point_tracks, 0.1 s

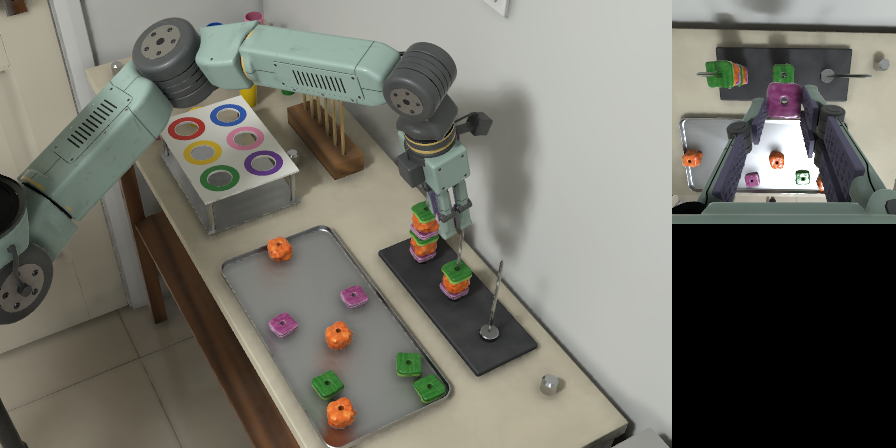R 151 -17 1217, 22 61 76, 49 61 -63, 34. Base. Camera 1049, -1 -71 -70
0: (432.6, 152.5, 1.126)
1: (433.5, 199.2, 1.234)
2: (455.4, 222.5, 1.200)
base: (0.000, 0.000, 0.000)

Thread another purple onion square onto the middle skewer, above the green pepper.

0: (436.3, 151.6, 1.127)
1: (437.4, 198.7, 1.235)
2: (458.5, 221.0, 1.203)
